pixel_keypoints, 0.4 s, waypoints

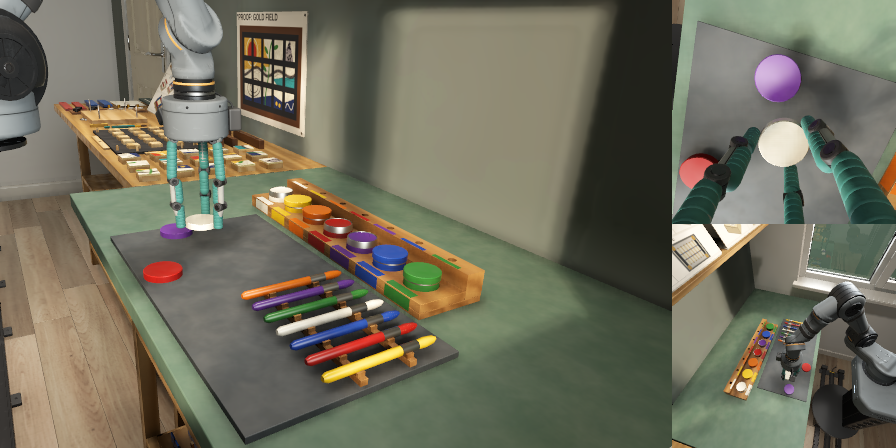R -229 -13 878, -4 93 36, -4 -36 93, 55. Base. Camera 1158, 5 -94 -34

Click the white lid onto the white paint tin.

R414356638413457641417441623 B500500500
